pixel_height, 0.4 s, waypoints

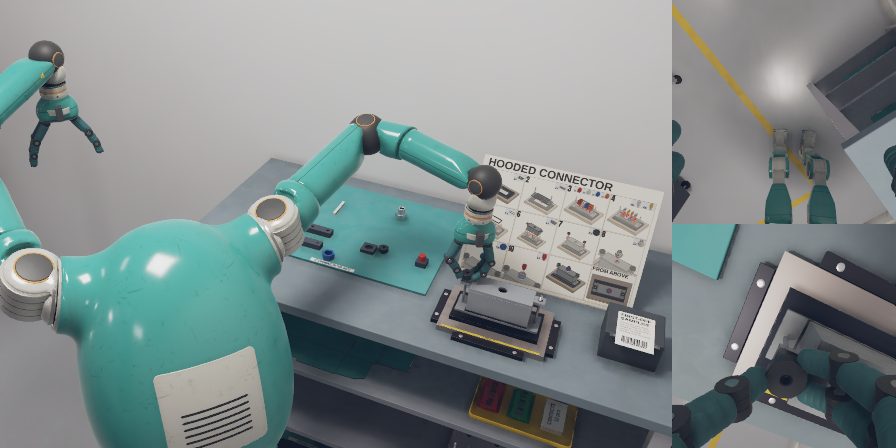R 329 911 1208, 0 100 0, 100 0 7, 16, tips 0 -17 144, 12 17 146, -12 15 146. L -613 758 1429, 0 100 0, 89 0 46, 126, tips 0 75 145, 12 -74 147, -12 -74 147. Base. Camera 1031, 2 55 84, 100 -4 0

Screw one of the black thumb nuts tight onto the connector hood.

R467271121500557501488t500499500i500501500m500501500 L065152273 B500500500
